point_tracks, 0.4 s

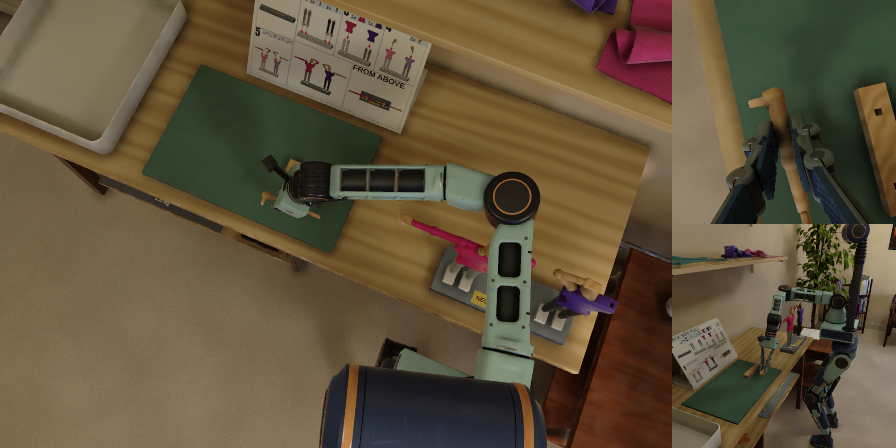R -126 -55 1465, -32 8 94, 38 -90 21, 14. Base. Camera 1481, 0 -27 -96
0: (293.2, 191.8, 1.351)
1: (276.5, 205.4, 1.461)
2: (282.4, 191.9, 1.468)
base: (0.000, 0.000, 0.000)

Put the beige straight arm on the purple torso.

0: (331.8, 174.9, 1.287)
1: (300.2, 172.1, 1.386)
2: (302.9, 163.1, 1.385)
